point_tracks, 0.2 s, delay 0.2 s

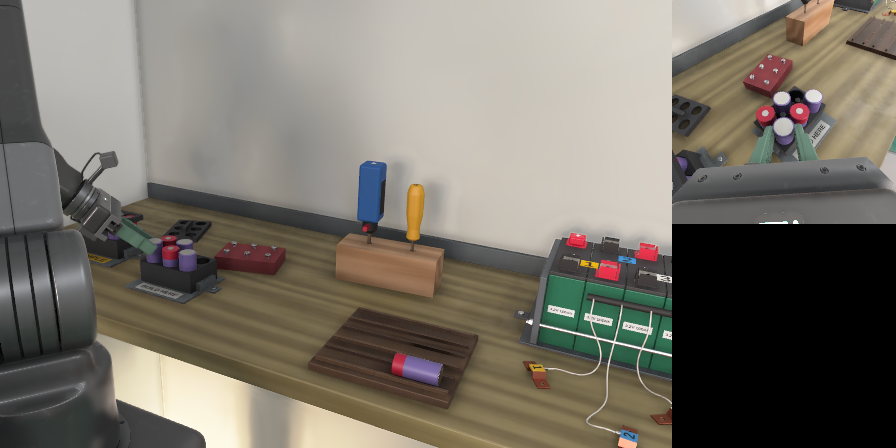R -340 36 1075, 69 56 46, 34 32 -89, 29. Base. Camera 477, 4 -94 -33
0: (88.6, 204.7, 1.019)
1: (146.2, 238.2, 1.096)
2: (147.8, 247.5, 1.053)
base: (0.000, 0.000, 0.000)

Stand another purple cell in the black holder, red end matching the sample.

0: (88.7, 208.5, 1.022)
1: (146.0, 240.3, 1.106)
2: (148.1, 252.6, 1.049)
